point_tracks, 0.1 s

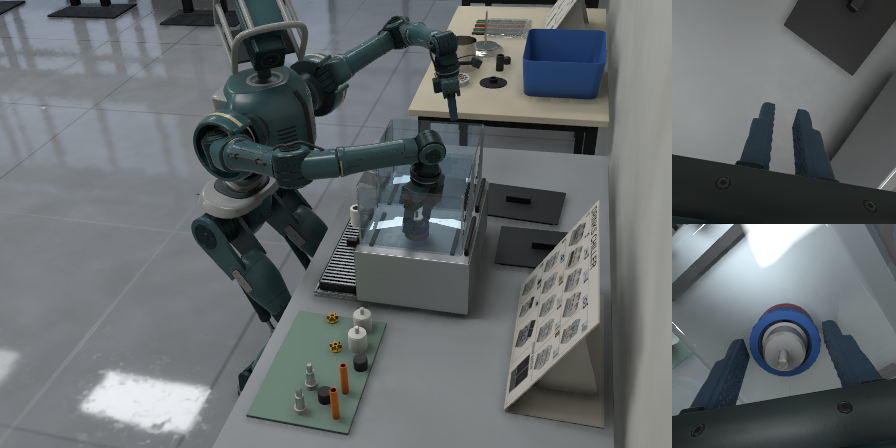R 191 -6 1740, -7 77 63, 65 -45 62, 66. L 335 -314 2106, 20 84 51, -3 52 -85, 18. Base. Camera 1158, -7 -83 -55
0: (423.1, 179.4, 1.664)
1: (405.1, 228.9, 1.713)
2: (426.3, 212.6, 1.767)
10: (447.1, 73.6, 2.046)
11: (453.1, 115.8, 2.090)
12: (451.7, 110.5, 2.122)
base: (0.000, 0.000, 0.000)

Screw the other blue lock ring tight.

0: (424.5, 177.3, 1.672)
1: (413.3, 228.9, 1.711)
2: (418.6, 212.3, 1.770)
10: (447.2, 73.6, 2.046)
11: (453.1, 115.8, 2.090)
12: (451.7, 110.5, 2.123)
